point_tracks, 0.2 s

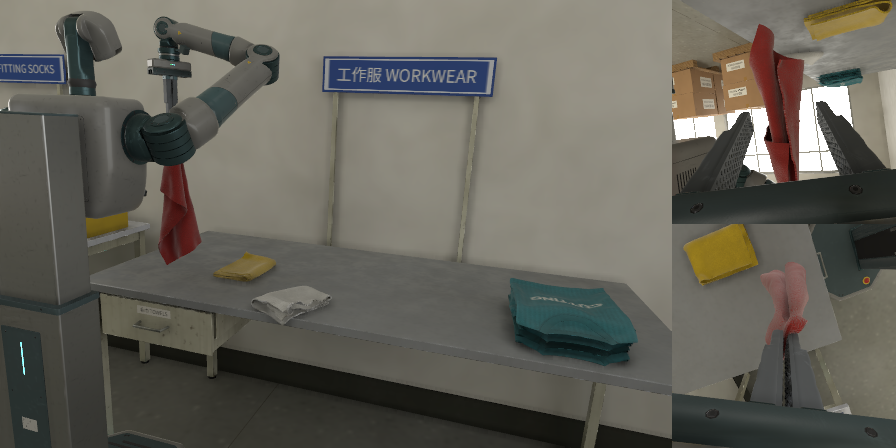R -547 -368 1524, -4 98 21, -72 12 -68, 4. L -766 -116 1742, 76 49 -44, 56 -15 81, 70. Base. Camera 1375, 5 -97 -22
0: (169.0, 74.4, 1.498)
1: (173.8, 112.3, 1.532)
2: (166.9, 112.0, 1.515)
10: (115.8, 178.4, 1.794)
11: (143.9, 191.3, 1.778)
12: (122.0, 193.6, 1.705)
base: (0.000, 0.000, 0.000)

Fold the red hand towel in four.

0: (169.0, 74.3, 1.498)
1: (173.2, 112.2, 1.530)
2: (167.4, 112.0, 1.517)
10: (115.9, 178.4, 1.794)
11: (143.9, 191.3, 1.778)
12: (122.0, 193.6, 1.705)
